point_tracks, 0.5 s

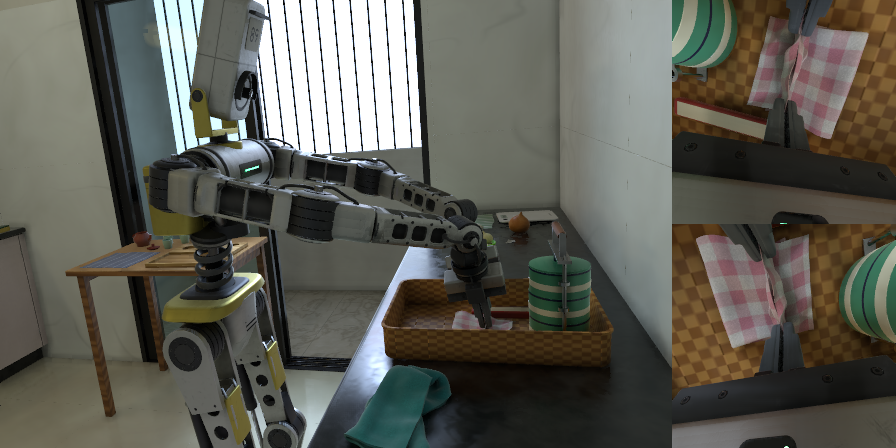R 305 197 1069, 33 85 41, 92 -19 -33, 2. L 329 177 1155, 23 96 -13, -90 26 34, 3. Base. Camera 495, -9 -97 -21
0: (471.1, 271.6, 1.020)
1: (478.5, 320.2, 1.072)
2: (489.5, 318.7, 1.065)
10: (469.2, 250.2, 1.171)
11: (478.5, 303.9, 1.159)
12: (488.7, 301.8, 1.151)
base: (0.000, 0.000, 0.000)

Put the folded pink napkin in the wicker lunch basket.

0: (472.9, 283.6, 1.024)
1: (486.6, 330.8, 1.072)
2: (496.4, 328.6, 1.065)
10: (471.1, 261.1, 1.175)
11: (486.0, 313.8, 1.160)
12: (495.4, 311.0, 1.152)
